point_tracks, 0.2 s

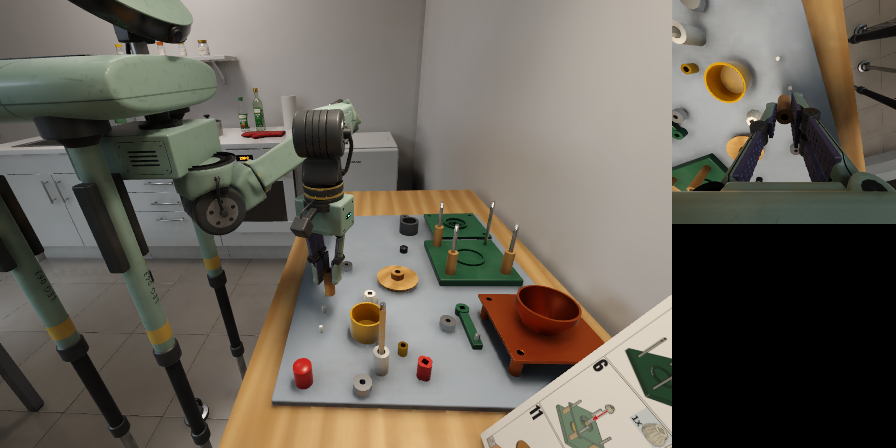R -13 88 557, 4 89 45, -89 -17 42, 18. Base. Camera 429, -4 -89 -45
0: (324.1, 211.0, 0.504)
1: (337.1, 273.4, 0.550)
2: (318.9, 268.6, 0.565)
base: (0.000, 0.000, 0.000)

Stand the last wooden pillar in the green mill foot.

0: (349.9, 196.0, 0.516)
1: (358.1, 257.8, 0.563)
2: (344.3, 254.5, 0.575)
